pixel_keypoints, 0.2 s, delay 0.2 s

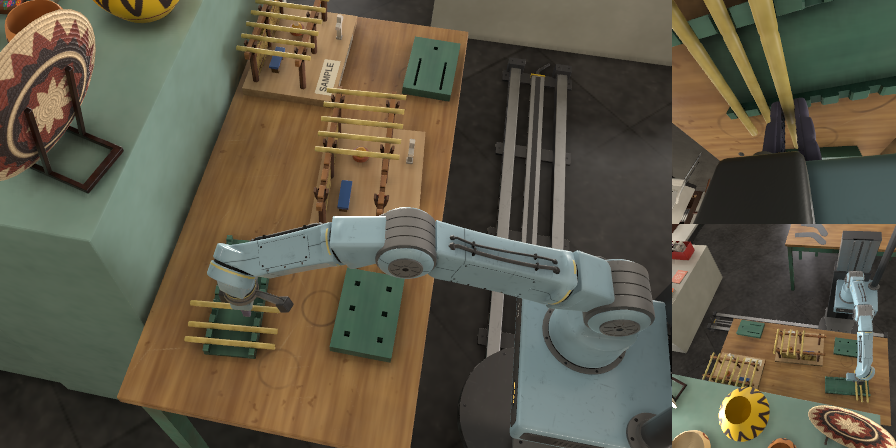R -186 179 1344, 0 53 85, 9 -85 52, 11. Base. Camera 1294, 0 -53 -85

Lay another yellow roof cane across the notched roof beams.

R426526479430577483433564479 B500500500
